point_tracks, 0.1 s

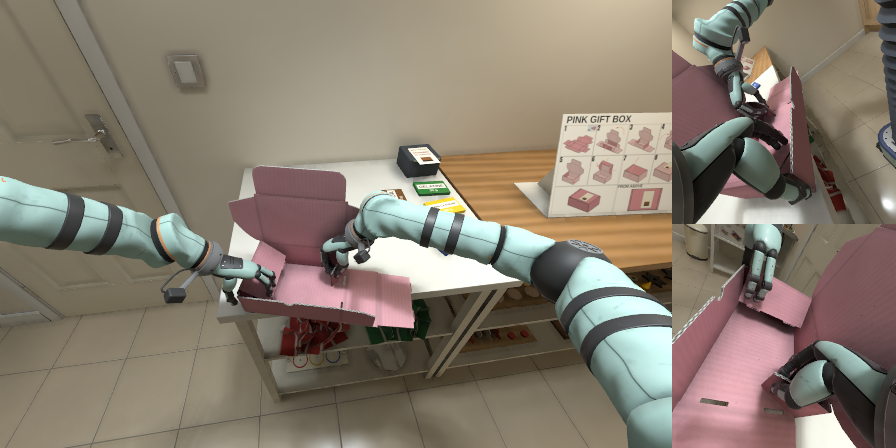R -3 115 631, 1 87 49, -85 -25 46, 0, tips 14 35 102, 17 44 103, 2 44 102. L -176 149 567, 3 79 62, -94 24 -26, 59, tips 12 -5 105, 18 -74 105, 3 -78 105. Base. Head -8 38. Camera 1413, 1 -74 -68
0: (333.5, 227.9, 0.572)
1: (337.6, 274.0, 0.627)
2: (330.2, 271.1, 0.636)
3: (0.014, 0.035, 0.102)
4: (0.017, 0.044, 0.103)
5: (0.002, 0.044, 0.102)
10: (235.7, 253.2, 0.493)
11: (230.9, 300.7, 0.557)
12: (269.3, 289.1, 0.577)
13: (0.012, -0.005, 0.105)
14: (0.018, -0.074, 0.105)
15: (0.003, -0.078, 0.105)
base: (0.000, 0.000, 0.000)
head: (-0.140, 0.657)

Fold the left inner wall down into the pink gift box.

0: (333.6, 231.4, 0.581)
1: (338.0, 276.8, 0.634)
2: (330.8, 274.0, 0.644)
3: (0.019, 0.065, 0.083)
4: (0.016, 0.025, 0.092)
5: (0.004, 0.037, 0.099)
10: (237.5, 254.8, 0.494)
11: (233.9, 296.7, 0.567)
12: (268.9, 289.6, 0.579)
13: (0.012, -0.011, 0.105)
14: (0.018, -0.071, 0.105)
15: (0.003, -0.077, 0.105)
